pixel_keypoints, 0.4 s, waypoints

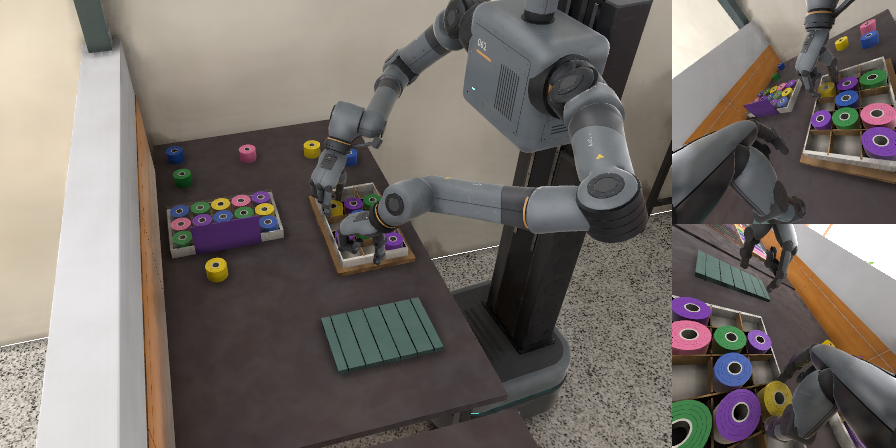R -12 -47 1522, 1 76 65, -51 56 -65, 29, tips 17 13 123, 26 73 125, 6 45 63, -13 42 57. L 53 62 1307, 2 77 64, 87 31 -39, 41, tips 17 -7 123, 27 -85 125, 6 -44 75, -13 -40 67. Base. Camera 997, -1 -76 -65

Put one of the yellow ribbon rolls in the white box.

R494405494500456496488474493t500496500i500506500m500500502r500499501 L524476500535547501512535499t500500500i500500500m500500500r500500500 B500500500
